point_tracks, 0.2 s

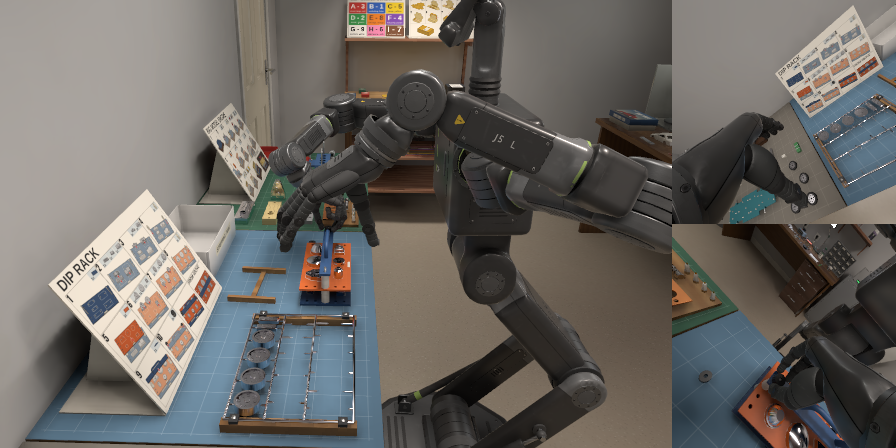R -20 4 1387, 0 91 41, 97 -10 21, 16, tips 21 30 125, 21 65 125, 0 58 125, -10 42 62, -22 40 55. L -7 19 721, -1 91 42, 100 2 -3, 96, tips 15 12 123, 21 -106 124, 4 -106 125, -13 -107 122, -28 -104 102. Base. Camera 687, 0 -91 -42
0: (327.0, 182.1, 1.338)
1: (320.7, 225.1, 1.384)
2: (334.0, 223.8, 1.391)
3: (0.021, 0.030, 0.125)
4: (0.021, 0.065, 0.125)
5: (0.000, 0.058, 0.125)
6: (-0.010, 0.042, 0.062)
7: (-0.022, 0.040, 0.055)
10: (329.7, 153.3, 0.671)
11: (371.4, 237.5, 0.719)
12: (288.0, 235.8, 0.723)
13: (0.015, 0.012, 0.123)
14: (0.021, -0.106, 0.124)
15: (0.004, -0.106, 0.125)
16: (-0.013, -0.107, 0.122)
17: (-0.028, -0.104, 0.102)
base: (0.000, 0.000, 0.000)

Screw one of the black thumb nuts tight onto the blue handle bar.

0: (327.0, 182.0, 1.337)
1: (320.4, 225.1, 1.383)
2: (334.4, 223.7, 1.391)
3: (0.009, 0.029, 0.125)
4: (0.030, 0.059, 0.125)
5: (0.008, 0.065, 0.125)
7: (-0.021, 0.041, 0.055)
10: (329.8, 153.4, 0.671)
11: (371.5, 237.7, 0.719)
12: (288.0, 236.0, 0.723)
